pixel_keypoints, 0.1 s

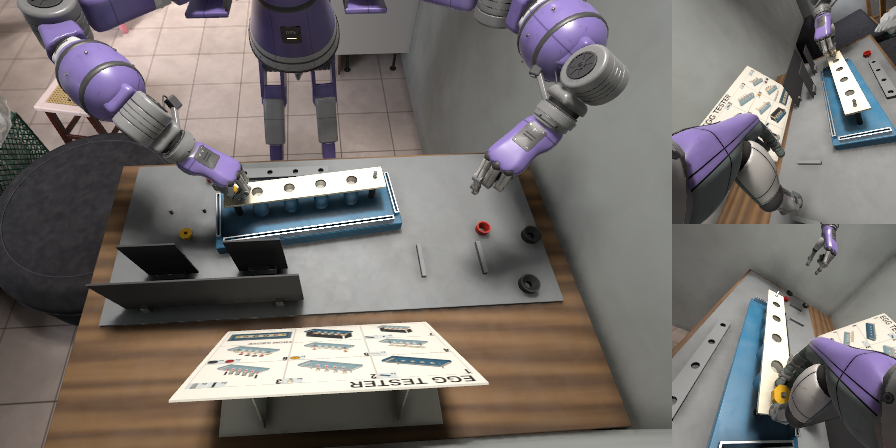R -224 -72 793, -2 49 87, 97 21 -9, 21, tips 16 27 124, 24 63 125, 6 64 125, -10 43 56. L 288 -83 698, -1 50 87, 82 -50 30, 35, tips 15 -13 125, 15 -81 125, 6 -43 74, -10 -40 66. Base. Camera 797, 1 -49 -87

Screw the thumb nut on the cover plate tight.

R378395499390444501399453497t500512497i499493498m500492497r500499501 L679367501662423502640445499t500500500i500500500m500500500r500500500 B500500500
